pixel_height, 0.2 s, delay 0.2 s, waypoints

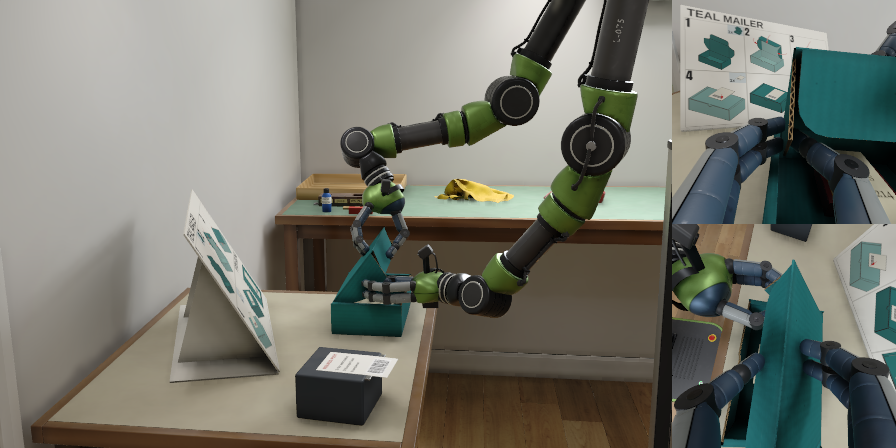R 75 433 1632, -16 82 -55, -98 -20 0, 35, tips 0 -28 145, 12 24 146, -12 26 146. L 57 486 1536, -98 6 18, 18 0 98, 0, tips 0 10 145, 12 -6 146, -12 -6 146. Base. Camera 583, -1 23 97, 100 2 0

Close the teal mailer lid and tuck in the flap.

R375249149500500501485t500505498i500500500m500497500 L369287097500500500502t500501500i500497500m500497500 B500500500
